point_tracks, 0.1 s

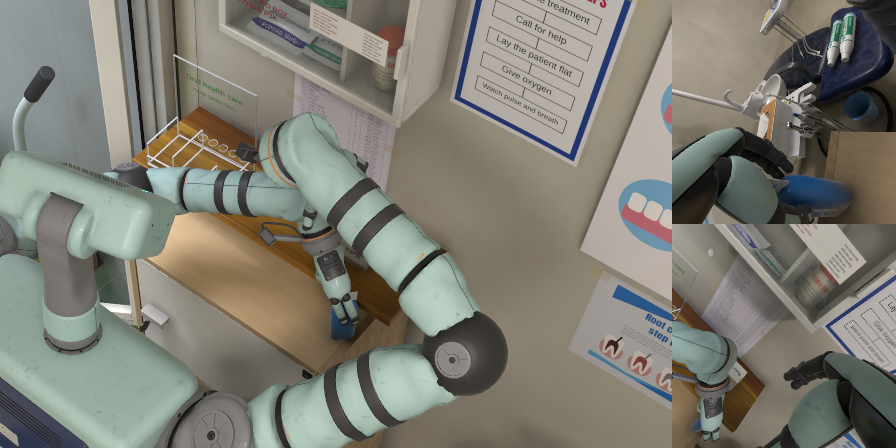R -7 -30 1327, -7 65 76, 59 -58 56, 81, tips 13 -10 103, 18 89 104, 3 90 105. L 8 133 1612, 16 56 81, -39 -72 58, 35, tips 13 -16 104, 18 -63 105, 4 -63 105. Camera 1384, 7 -65 -76
0: (336.4, 134.8, 1.237)
1: (306.5, 222.6, 1.299)
2: (351.6, 178.7, 1.356)
3: (0.013, -0.010, 0.103)
4: (0.018, 0.089, 0.104)
5: (0.003, 0.090, 0.105)
10: (327.1, 266.8, 1.515)
11: (333.3, 293.4, 1.628)
12: (346.7, 319.7, 1.596)
13: (0.013, -0.016, 0.104)
14: (0.018, -0.063, 0.105)
15: (0.004, -0.063, 0.105)

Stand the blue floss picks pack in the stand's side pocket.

0: (336.5, 134.8, 1.237)
1: (306.6, 222.6, 1.299)
2: (351.7, 178.8, 1.356)
10: (327.0, 266.7, 1.515)
11: (333.6, 293.9, 1.627)
12: (346.4, 319.1, 1.597)
13: (0.013, -0.018, 0.104)
14: (0.018, -0.060, 0.105)
15: (0.004, -0.061, 0.105)
